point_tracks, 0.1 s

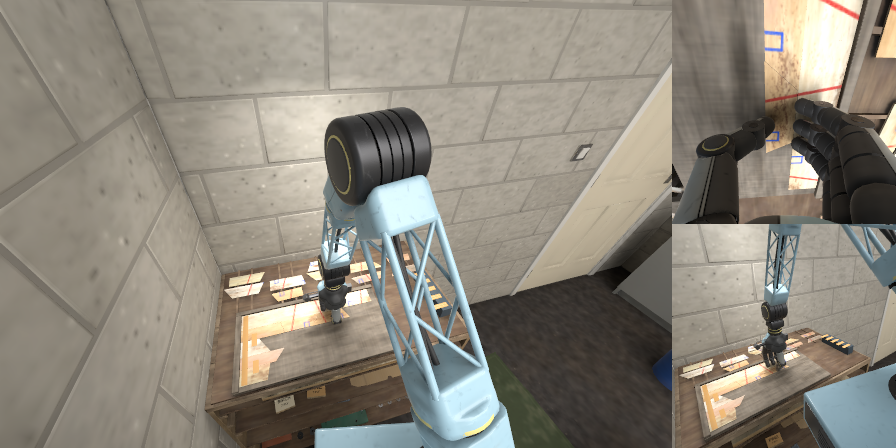R -14 326 940, -2 73 68, -25 -66 70, 24, tips 0 -25 176, 30 22 178, 0 23 178, -30 22 178. Base. Camera 886, 0 -79 -61
0: (331.8, 292.5, 0.858)
1: (332.8, 315.3, 0.924)
2: (330.0, 304.6, 0.955)
3: (0.000, -0.025, 0.176)
4: (0.030, 0.022, 0.178)
5: (0.000, 0.023, 0.178)
6: (-0.030, 0.022, 0.178)
base: (0.000, 0.000, 0.000)

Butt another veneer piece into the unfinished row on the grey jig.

0: (331.8, 291.9, 0.860)
1: (332.8, 314.7, 0.927)
2: (329.9, 304.0, 0.958)
4: (0.030, 0.023, 0.178)
6: (-0.030, 0.023, 0.178)
